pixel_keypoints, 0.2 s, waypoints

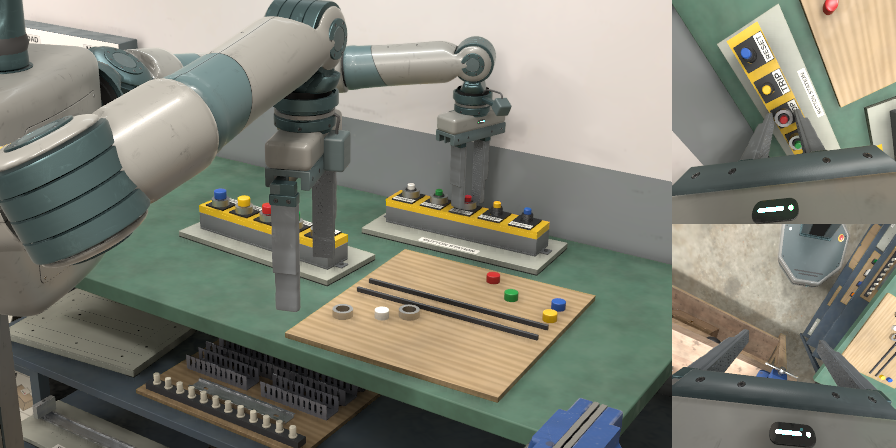R -32 51 1211, 0 92 38, 25 -37 89, 128. L 242 -48 2051, 0 93 38, -79 23 -57, 39. Base. Camera 820, 0 -92 -38

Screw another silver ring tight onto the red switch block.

R469413500450613500488530500 L633368500625462506633459495 B500500500
